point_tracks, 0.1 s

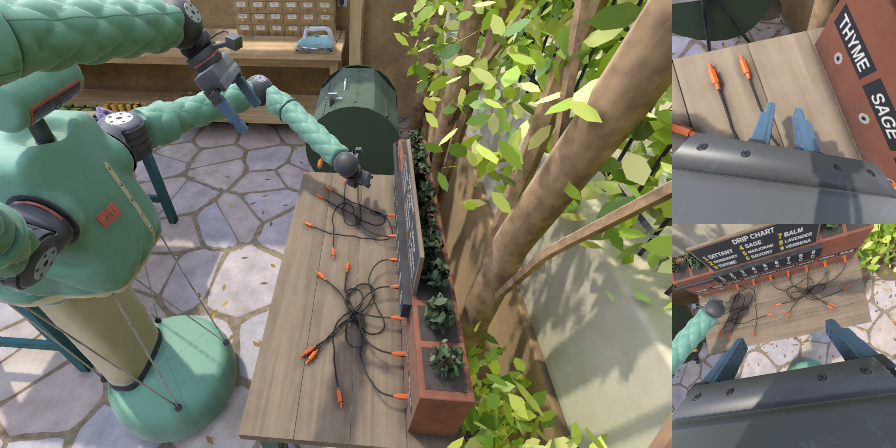R -195 -246 825, 51 66 56, -8 68 -73, 110. L 113 -161 1483, 37 23 90, 81 38 -43, 26. Base. Camera 1761, -1 -73 -68
0: (209.8, 63.9, 0.758)
1: (254.2, 99.5, 0.873)
2: (239.6, 126.5, 0.778)
10: (353.4, 172.3, 1.375)
11: (368.1, 184.7, 1.473)
12: (358.4, 180.9, 1.493)
base: (0.000, 0.000, 0.000)

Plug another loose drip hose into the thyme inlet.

0: (209.8, 63.9, 0.758)
1: (254.2, 99.5, 0.872)
2: (239.5, 126.6, 0.778)
10: (356.3, 167.0, 1.407)
11: (365.6, 177.1, 1.518)
12: (354.7, 175.2, 1.528)
